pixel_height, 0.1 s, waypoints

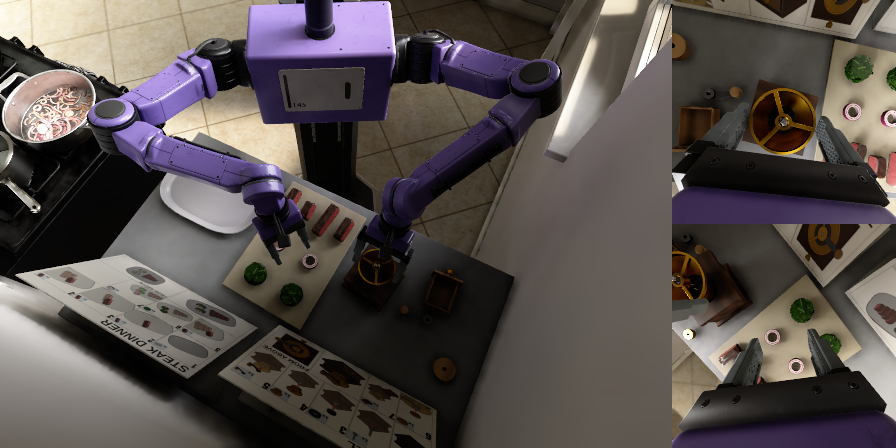R -113 909 330, 18 94 -29, -85 0 -52, 64. L 85 947 304, -21 90 -39, -87 1 50, 94. Base. Camera 1074, -1 92 40, 100 1 0

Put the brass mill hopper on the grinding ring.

R290249165 L376264132501501501500 B500500500
